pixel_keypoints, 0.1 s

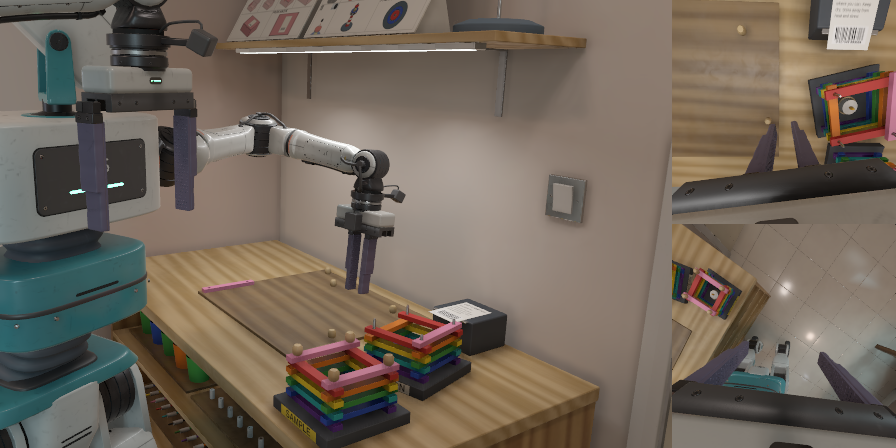R -229 -18 781, -3 97 23, -49 18 -85, 128. L 45 131 1381, -10 98 15, 69 18 -70, 27. Base. Camera 572, 3 -97 -23

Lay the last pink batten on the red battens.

R306326500351463500260493500 L509506532509591530495581530 B500500500
